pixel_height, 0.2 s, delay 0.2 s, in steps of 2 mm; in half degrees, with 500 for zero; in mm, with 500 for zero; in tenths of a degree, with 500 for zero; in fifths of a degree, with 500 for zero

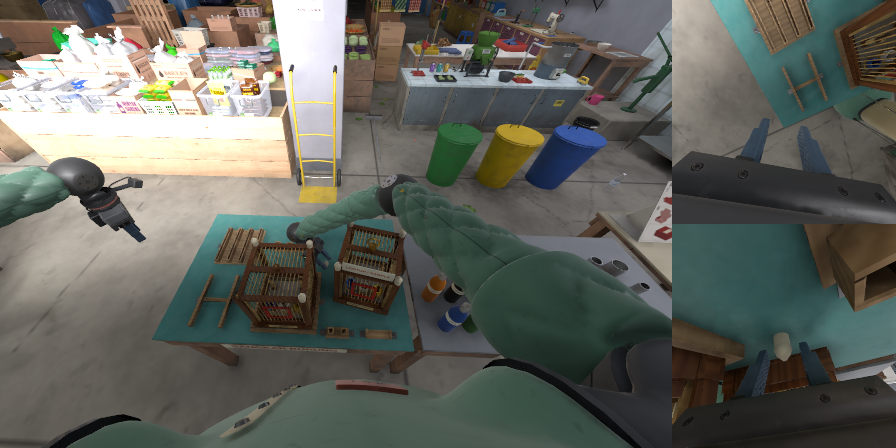R -40 914 552, 60 76 -25, 38 0 92, 42. L -597 533 421, 0 100 0, 74 0 -67, 40. Base. Head -7 49. Camera 1683, 0 76 65, 100 -1 0

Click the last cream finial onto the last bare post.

R325263378500500500500 L136232575500500500500 E501500
